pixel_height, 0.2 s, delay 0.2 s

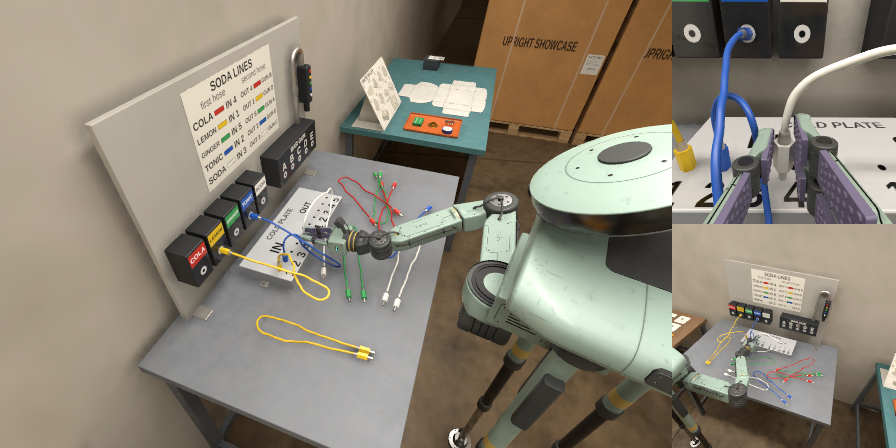R -102 804 854, -92 15 35, 35 0 94, 16. Base. Camera 915, -1 66 75, 100 1 0

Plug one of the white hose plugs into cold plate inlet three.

R292239104500500499484 B500500500
